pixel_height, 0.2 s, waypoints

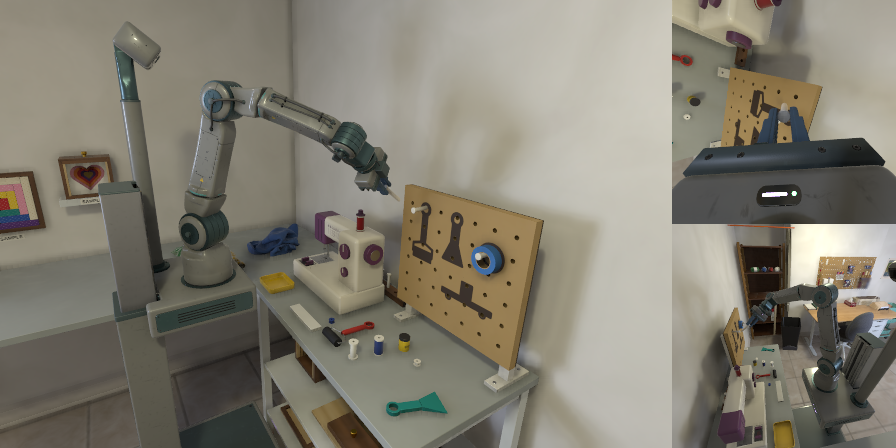R 144 235 1058, 50 64 58, 32 -76 57, 16. Base. Camera 722, 0 31 95, 100 -1 0

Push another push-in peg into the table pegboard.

R396197472514501480484 B500500500
